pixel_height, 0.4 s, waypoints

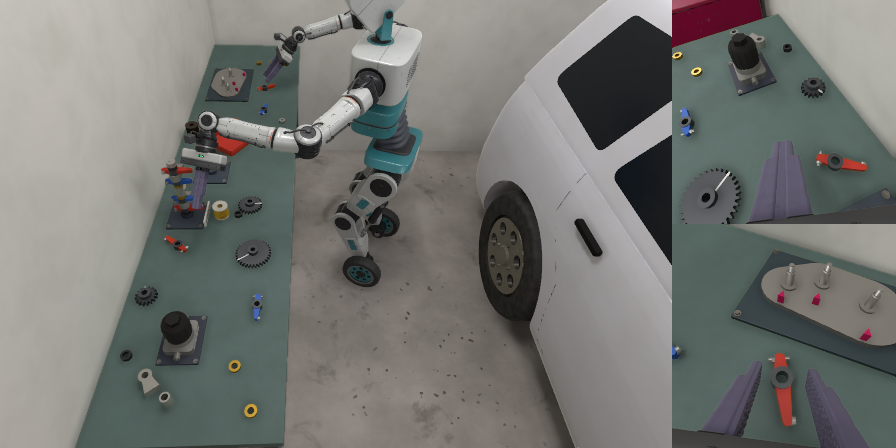R -303 1061 1948, -62 77 -17, -26 0 96, 51. L -396 936 916, -16 73 -66, -97 0 24, 0. Base. Camera 1129, 3 74 67, 100 -4 0

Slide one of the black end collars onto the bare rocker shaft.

R266076068 L204188216481491504534
